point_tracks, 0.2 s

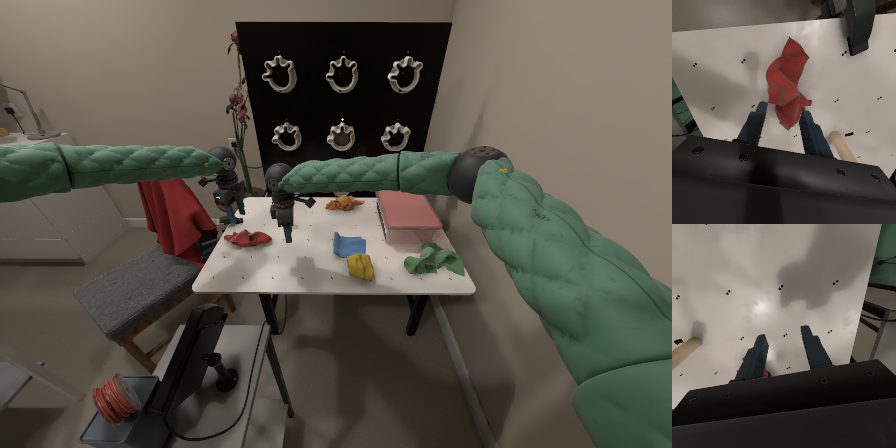R -161 35 831, 0 80 60, 14 59 -79, 45. L -358 -31 882, 0 80 60, 30 -57 76, 44. Base. Head 2 36. Camera 637, 0 -80 -60
0: (283.5, 203.4, 0.759)
1: (288.0, 227.5, 0.857)
2: (287.7, 239.3, 0.806)
10: (227.8, 185.0, 0.810)
11: (241.7, 209.9, 0.906)
12: (231.1, 219.4, 0.857)
base: (0.000, 0.000, 0.000)
head: (0.035, 0.630)

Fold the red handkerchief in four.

0: (283.5, 203.5, 0.760)
1: (288.0, 227.5, 0.857)
2: (287.7, 239.3, 0.806)
10: (227.1, 185.9, 0.813)
11: (240.8, 210.6, 0.910)
12: (230.6, 220.2, 0.860)
head: (0.034, 0.628)
